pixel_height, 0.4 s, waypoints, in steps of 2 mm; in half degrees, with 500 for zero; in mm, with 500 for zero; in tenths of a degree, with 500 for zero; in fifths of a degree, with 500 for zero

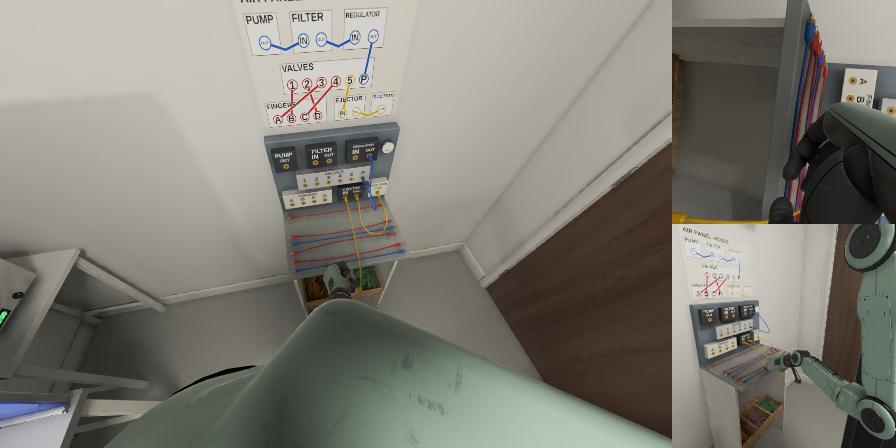R 49 810 388, 58 61 54, -69 3 72, 10, tips 22 36 129, 24 77 131, 8 52 89, -14 49 80. Base. Head -65 52. Camera 1625, 0 79 62, 100 0 0

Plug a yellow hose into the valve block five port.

R348283378490475476501t500500500i500500500m500501500r500500500 B500500500 E501500
